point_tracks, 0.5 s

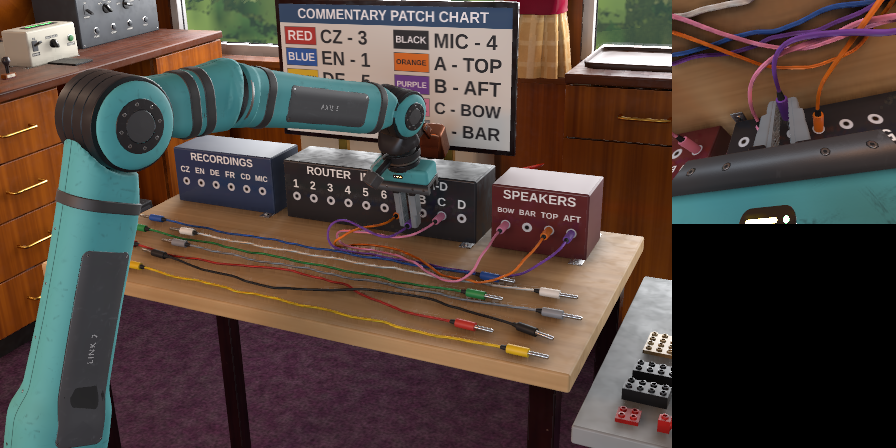R 137 -9 1620, 16 83 54, -88 -13 46, 13. Camera 648, -5 -93 -36
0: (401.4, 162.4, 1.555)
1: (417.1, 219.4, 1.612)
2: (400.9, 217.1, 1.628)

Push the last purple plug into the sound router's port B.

0: (404.3, 160.7, 1.567)
1: (416.6, 217.0, 1.627)
2: (406.6, 215.6, 1.636)
